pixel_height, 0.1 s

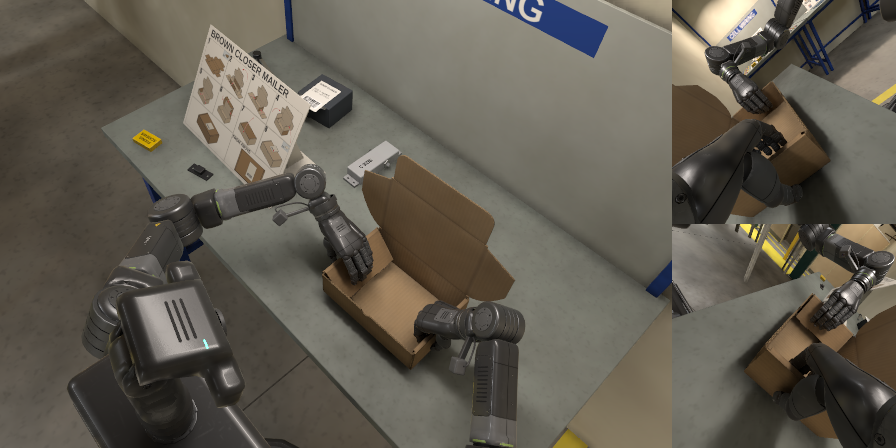R 199 1076 492, 0 100 0, -80 0 61, 3, tips 15 34 124, 20 53 125, 4 51 125, -13 49 121, -28 50 109. L 23 1060 666, 11 99 -13, -63 17 76, 61, tips 15 -9 125, 20 -85 126, 4 -84 126, -13 -85 121, -28 -87 109. Base. Camera 1107, 0 80 60, 100 0 0

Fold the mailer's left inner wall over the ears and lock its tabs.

R427344024499500500497t499539479i499474485m500494497r501495498l500501500 L343270035507502506499t500500500i500503500m500501499r500500500l500500500 B500500500
